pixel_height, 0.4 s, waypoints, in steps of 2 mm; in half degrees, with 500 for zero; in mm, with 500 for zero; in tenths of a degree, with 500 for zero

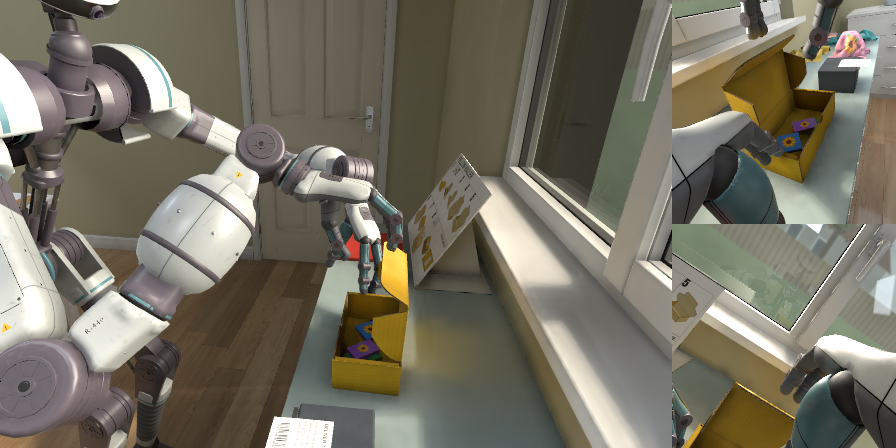R 62 319 667, 36 93 -6, 92 -37 -14, 71, tips 21 12 154, 30 104 155, 6 104 155. L 34 468 819, -28 94 -20, -58 0 81, 119, tips 21 14 152, 30 -130 153, 6 -130 155. Base. Camera 1346, 1 39 92, 100 -1 0

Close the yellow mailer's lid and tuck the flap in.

R366243514500500500499t500500500i500500500m500501500 L347275435500500500500t500500500i500500500m500500500 B500500500
